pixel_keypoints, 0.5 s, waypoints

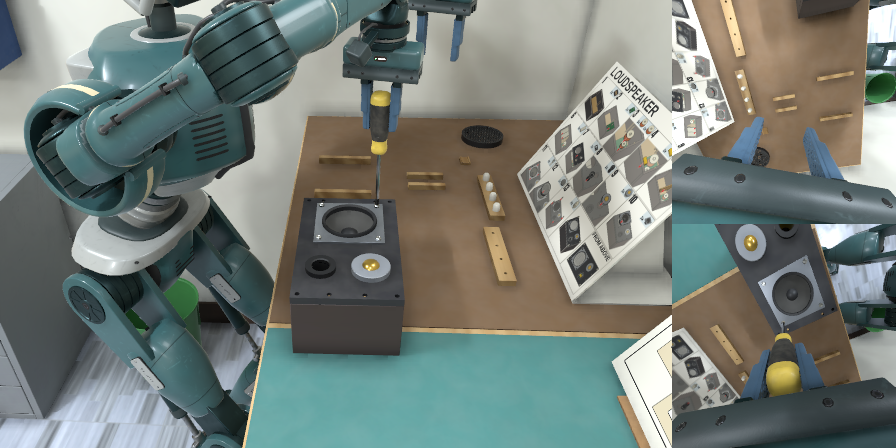R 69 -159 900, 0 82 58, -97 -15 21, 29. L 187 -316 1062, 1 83 56, -90 -24 36, 52. Base. Camera 656, 0 -82 -57

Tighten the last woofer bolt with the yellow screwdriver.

R548235503546353500542345506 L607142500 B500500500
